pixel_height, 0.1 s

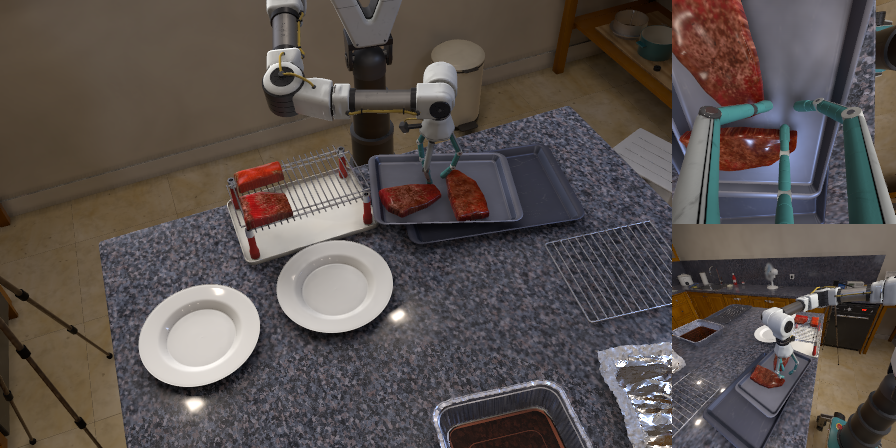R 168 1222 1304, -2 100 1, 44 0 90, 35, tips 0 -25 200, 20 11 199, -20 12 200. Base. Camera 1258, -5 73 68, 100 7 0

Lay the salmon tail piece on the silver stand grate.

R439175031500499499502t500500500i499502501m499500500 B500500500
